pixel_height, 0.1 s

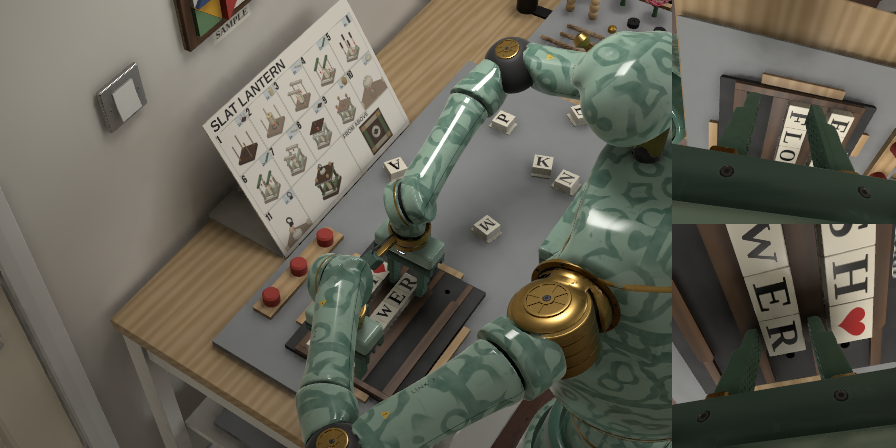R 51 1407 1051, -2 100 -1, -82 -1 58, 44. L -54 1336 846, 0 100 1, -81 0 59, 44. Base. Camera 1457, -4 76 64, 100 5 0

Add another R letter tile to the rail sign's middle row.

R407281050500500500499 L346361122
